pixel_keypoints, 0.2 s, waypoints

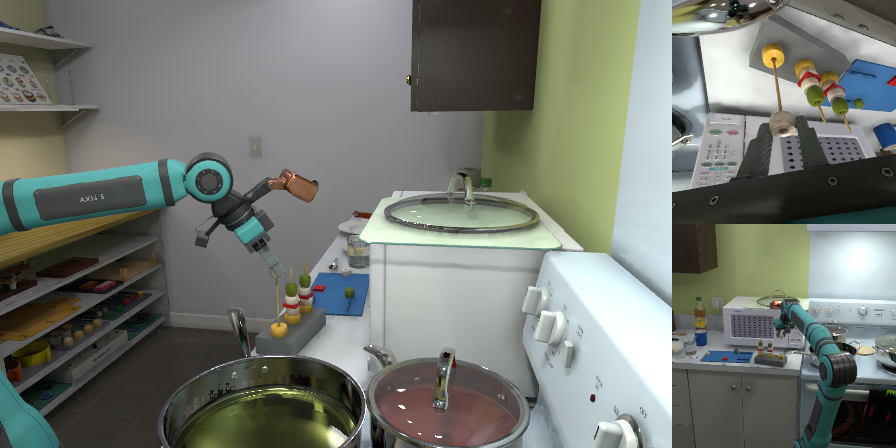R -119 87 970, 51 78 37, -33 -22 92, 28. Base. Camera 491, -2 -97 -23

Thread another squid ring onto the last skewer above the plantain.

R406507505443579507439570501 B500500500
